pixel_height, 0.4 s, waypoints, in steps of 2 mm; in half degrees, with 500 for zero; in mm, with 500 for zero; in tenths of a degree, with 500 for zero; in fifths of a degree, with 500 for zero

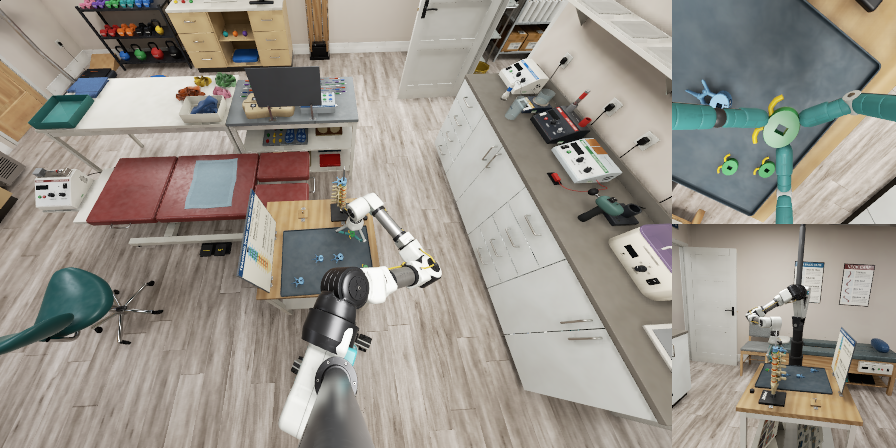R 86 1101 521, -1 100 4, 99 1 16, 29, tips 0 -21 167, 18 10 167, -18 11 167. Base. Head -69 61. Camera 2030, 0 88 47, 100 0 0

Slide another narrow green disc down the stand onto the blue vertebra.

R349209542508506501485t500502499i497499499m503498499 B500500500
